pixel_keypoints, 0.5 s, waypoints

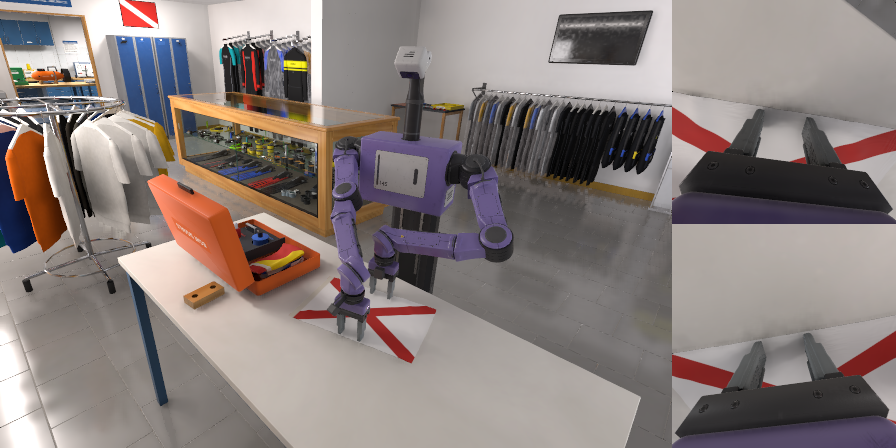R 45 325 1136, -2 91 41, -88 -21 43, 54. L 160 240 1331, -2 91 41, 88 21 -43, 54. Base. Camera 776, 2 -91 -41

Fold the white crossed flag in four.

R515611501521663506507656496 L546557501550603505537598496
